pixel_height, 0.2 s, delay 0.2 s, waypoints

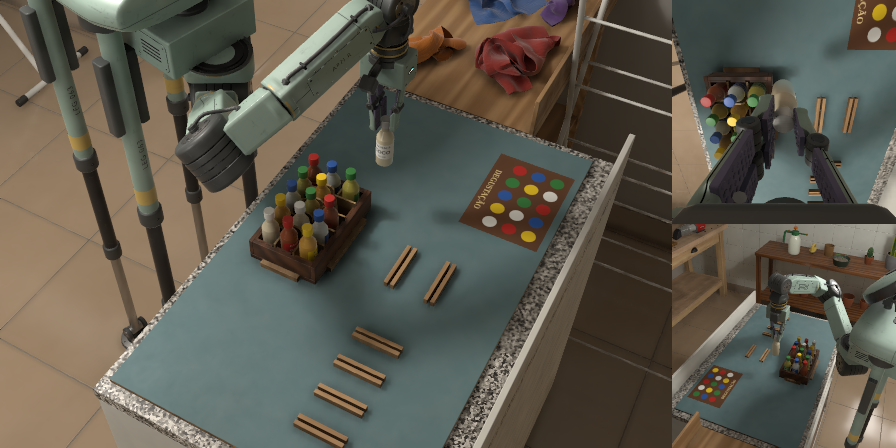R 83 1022 1170, 1 100 0, 87 -1 -49, 18. Base. Camera 1273, 0 74 67, 100 0 0

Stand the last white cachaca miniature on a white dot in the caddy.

R345132247501501501482 B500500500
